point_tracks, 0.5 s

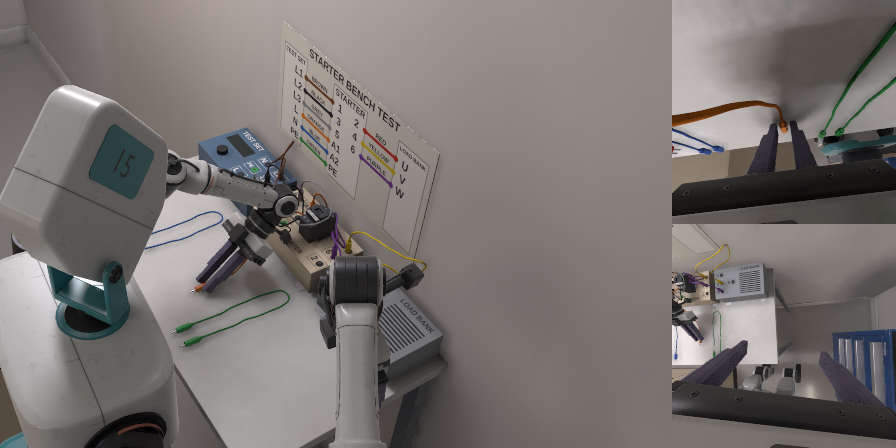R 27 206 1111, 1 53 85, 37 79 -50, 128. L -297 134 1709, -69 72 10, 56 61 -57, 22. Base. Camera 1309, 10 -73 -68
0: (353.9, 328.3, 1.010)
1: (334.7, 319.1, 1.148)
2: (372.6, 406.5, 1.075)
10: (240.3, 243.9, 1.697)
11: (209.2, 287.6, 1.698)
12: (200.8, 275.7, 1.721)
base: (0.000, 0.000, 0.000)

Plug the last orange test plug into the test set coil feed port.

10: (239.5, 239.6, 1.690)
11: (207.3, 281.0, 1.699)
12: (203.3, 275.3, 1.711)
